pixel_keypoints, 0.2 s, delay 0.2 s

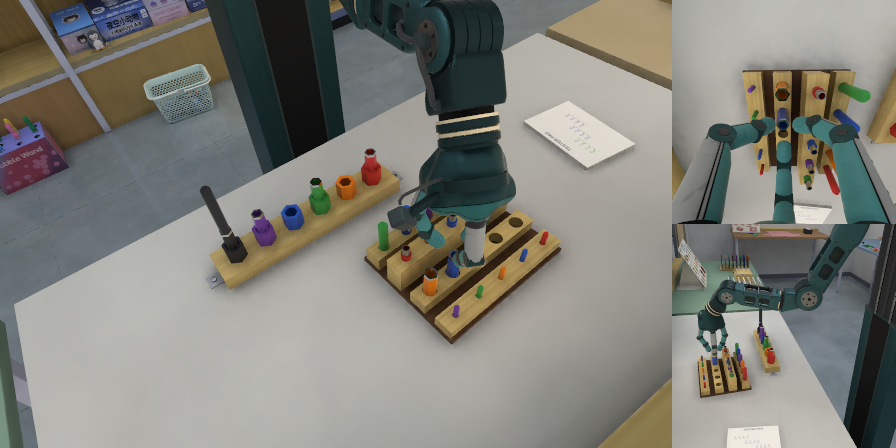R 149 24 549, 11 63 77, -11 -76 64, 26, tips 0 -21 152, 18 11 152, -19 11 152. Camera 546, -11 -63 -77

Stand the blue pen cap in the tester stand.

R628427506623554502612506507t500500500i500500500m500500500
